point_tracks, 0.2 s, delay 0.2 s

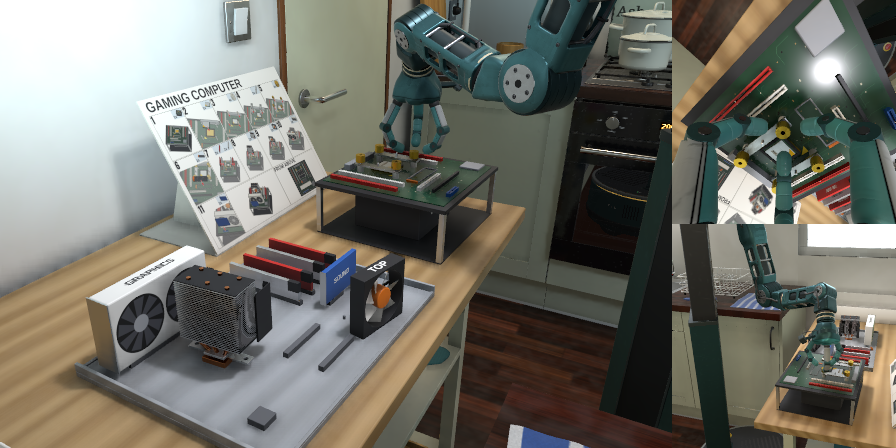R 155 -152 1170, 0 91 41, -21 40 -89, 42, tips 0 -29 145, 26 15 144, -26 15 144. Base. Camera 488, 0 -91 -41
0: (416.6, 85.3, 1.121)
1: (414.7, 142.0, 1.198)
2: (411.7, 151.0, 1.142)
3: (0.000, -0.029, 0.145)
4: (0.026, 0.015, 0.144)
5: (-0.026, 0.015, 0.144)
base: (0.000, 0.000, 0.000)

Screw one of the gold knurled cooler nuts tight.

0: (416.6, 85.3, 1.121)
1: (417.1, 135.1, 1.245)
2: (408.9, 159.3, 1.095)
3: (0.000, -0.085, 0.153)
4: (0.073, 0.043, 0.152)
5: (-0.073, 0.042, 0.152)
